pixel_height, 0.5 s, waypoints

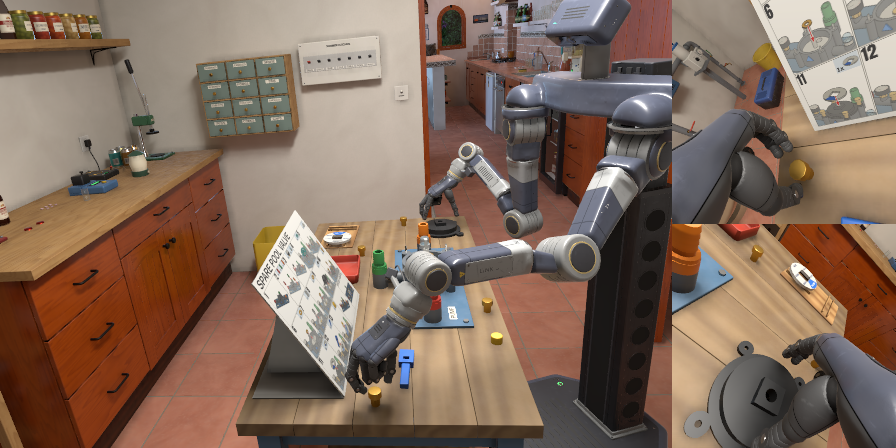R 312 604 1652, 0 100 0, -100 0 2, 96, tips 17 -11 123, 23 103 125, 6 103 125, -10 41 66, -21 39 60. L 13 610 780, 0 100 0, 95 0 32, 38, tips 15 -20 125, 23 -73 126, 7 -73 126, -10 -40 66, -21 -39 59. Base. Camera 659, -3 34 94, 100 10 0

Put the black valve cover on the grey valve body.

R439214052500500500479t498514501i501486500m500490500r500500499l500500501 L374380049t500500500i500500500r500500500l500500500 B500500500
